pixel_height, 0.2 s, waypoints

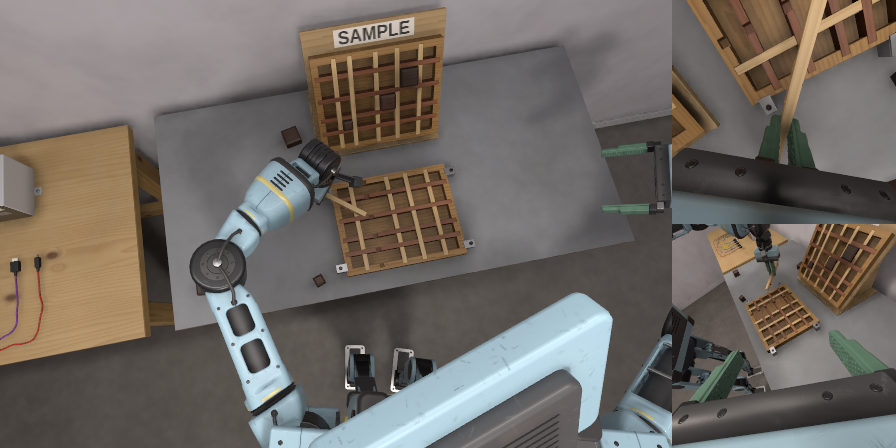R 545 763 263, -81 58 11, 16 3 99, 110. L -35 1012 313, 1 100 -5, -47 -4 -88, 11. Base. Camera 1113, 0 98 22, 100 0 0

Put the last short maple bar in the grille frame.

R608179350 L327195102499473500489 B500500500
